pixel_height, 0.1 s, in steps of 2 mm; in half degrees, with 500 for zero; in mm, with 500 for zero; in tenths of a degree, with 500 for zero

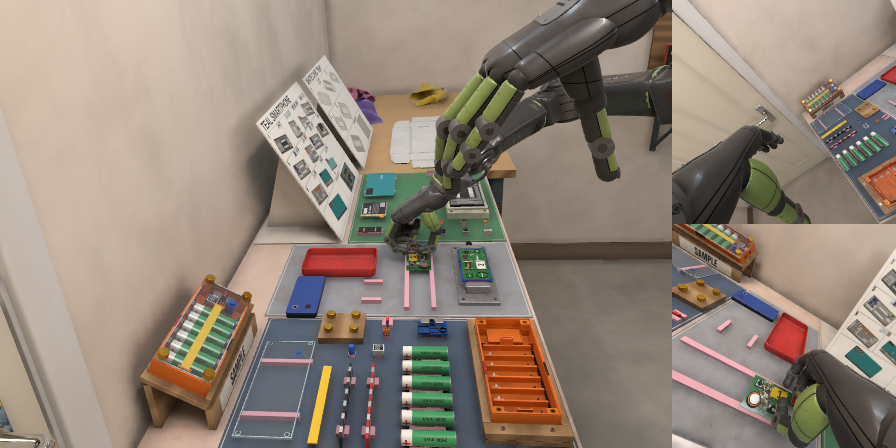R 109 514 945, -3 99 -14, -99 -1 17, 6, tips 17 32 106, 18 62 108, 6 43 74, -10 40 66, -21 39 60. L 139 154 412, 0 100 0, 99 0 -12, 96, tips 15 12 123, 21 -106 124, 4 -106 125, -13 -107 122, -28 -104 102. Base. Camera 1368, -3 42 91, 100 7 0

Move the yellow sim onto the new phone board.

R412258424500500500499t501500499i500500500m500500500r500500500l500500500 L527168607500500500500 B500500500
